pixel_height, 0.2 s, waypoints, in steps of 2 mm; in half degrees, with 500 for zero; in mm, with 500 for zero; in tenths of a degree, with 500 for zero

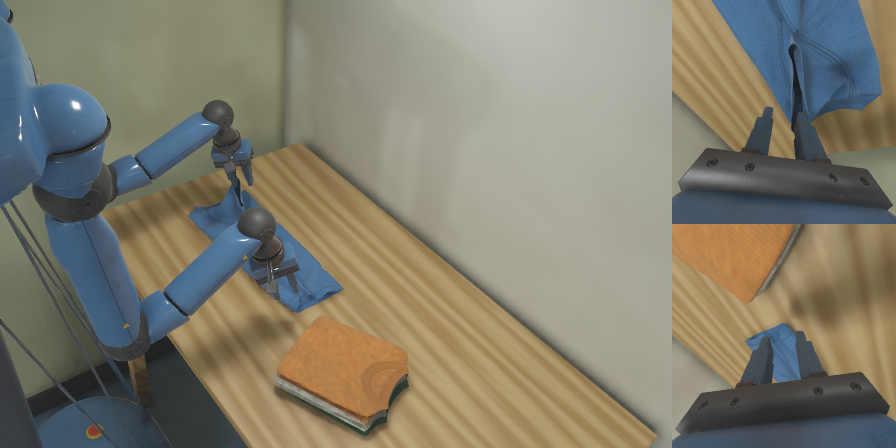R -46 1099 1098, 25 95 19, -92 29 -26, 33. L -180 1098 1492, 22 96 16, -97 21 7, 31. Base. Camera 2016, 4 64 77, 100 -6 0

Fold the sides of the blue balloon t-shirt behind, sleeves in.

R284288459500499501500 L239179458500499500485 B500500500
